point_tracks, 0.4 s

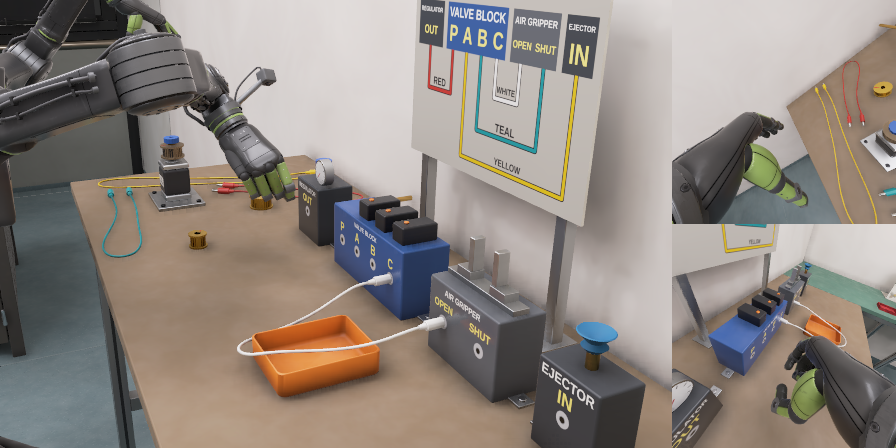R -88 -42 1185, 33 80 50, 49 31 -81, 12, tips 17 28 106, 17 67 107, 6 43 74, -10 40 66, -22 39 59. L -420 -382 1621, 0 93 36, -91 15 -40, 96, tips 15 12 123, 21 -106 124, 4 -106 125, -13 -107 122, -28 -104 102. Base. Camera 508, 0 -93 -36
0: (254.6, 135.7, 1.125)
1: (278.1, 195.1, 1.198)
2: (286.6, 200.5, 1.172)
3: (0.017, 0.028, 0.106)
4: (0.017, 0.067, 0.107)
5: (0.006, 0.043, 0.074)
6: (-0.010, 0.040, 0.066)
7: (-0.022, 0.039, 0.059)
10: (145.9, 0.3, 1.578)
11: (124.7, 56.8, 1.598)
12: (176.1, 54.0, 1.644)
13: (0.015, 0.012, 0.123)
14: (0.021, -0.106, 0.124)
15: (0.004, -0.106, 0.125)
16: (-0.013, -0.107, 0.122)
17: (-0.028, -0.104, 0.102)
base: (0.000, 0.000, 0.000)

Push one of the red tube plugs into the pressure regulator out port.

0: (254.0, 135.0, 1.126)
1: (277.6, 194.4, 1.200)
2: (286.2, 199.8, 1.173)
3: (0.017, 0.027, 0.107)
4: (0.017, 0.067, 0.108)
5: (0.006, 0.044, 0.073)
7: (-0.022, 0.040, 0.059)
10: (145.7, 0.6, 1.581)
11: (124.6, 57.0, 1.600)
12: (175.9, 54.2, 1.646)
base: (-0.020, 0.091, 0.117)
